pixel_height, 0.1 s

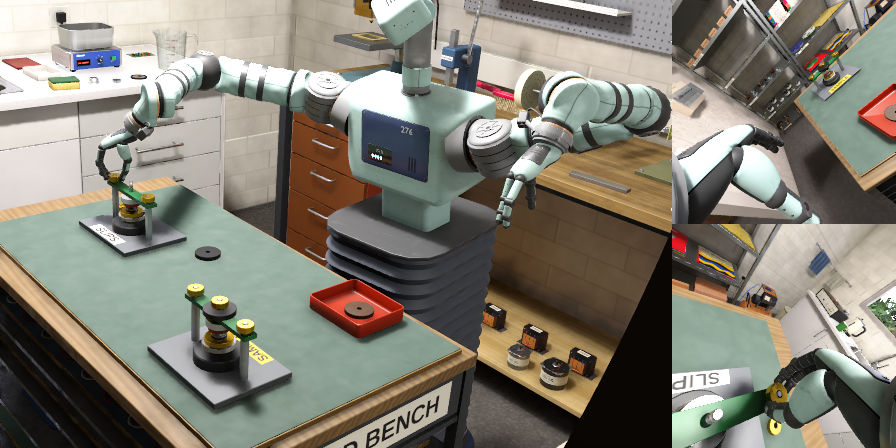R -436 641 1669, 1 100 -1, -98 1 19, 20, tips 14 24 104, 20 56 105, 5 56 105. L 333 486 1225, 0 100 0, 65 0 76, 81, tips 13 10 103, 18 -89 104, 3 -90 105. Camera 767, 3 40 92, 100 -7 0

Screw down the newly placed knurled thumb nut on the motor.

R114174126501547501485t500510497i499495499m500494498 L517211282
